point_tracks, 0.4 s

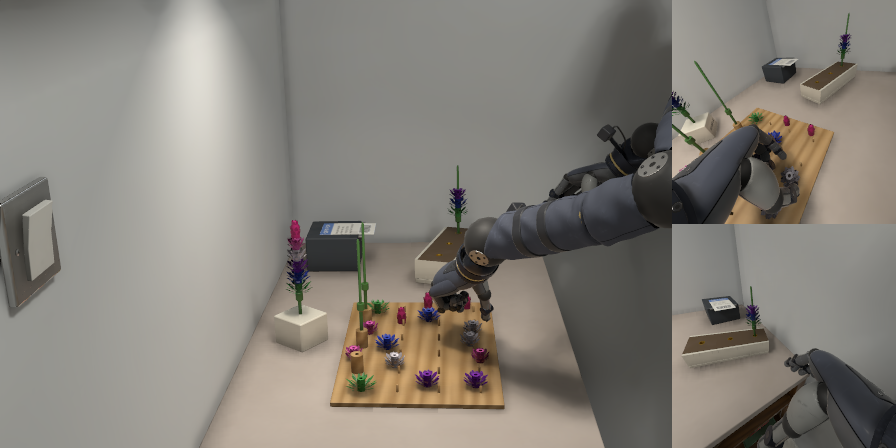R 466 -15 1786, -41 91 5, -49 -27 83, 96, tips 15 -12 123, 21 106 124, 4 106 125, -13 107 122, -28 104 102. L 230 146 1488, 34 76 55, 70 19 -69, 24, tips 15 -20 124, 15 -74 126, 6 -43 74, -10 -40 66, -21 -39 59. Camera 652, -5 -95 -30
0: (589.0, 161.7, 1.779)
1: (584.6, 223.3, 1.738)
2: (544.3, 208.3, 1.834)
3: (0.015, -0.012, 0.123)
4: (0.021, 0.106, 0.124)
5: (0.004, 0.106, 0.125)
6: (-0.013, 0.107, 0.122)
7: (-0.028, 0.104, 0.102)
10: (451.6, 256.5, 1.422)
11: (481.2, 312.1, 1.473)
12: (460.5, 305.6, 1.503)
13: (0.015, -0.020, 0.124)
14: (0.015, -0.074, 0.126)
15: (0.006, -0.043, 0.074)
16: (-0.010, -0.040, 0.066)
17: (-0.021, -0.039, 0.059)

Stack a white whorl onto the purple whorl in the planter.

0: (589.1, 161.6, 1.779)
1: (584.6, 223.2, 1.738)
2: (544.5, 208.2, 1.834)
10: (451.6, 271.2, 1.428)
11: (481.2, 326.1, 1.479)
12: (460.4, 319.2, 1.509)
14: (0.015, -0.073, 0.125)
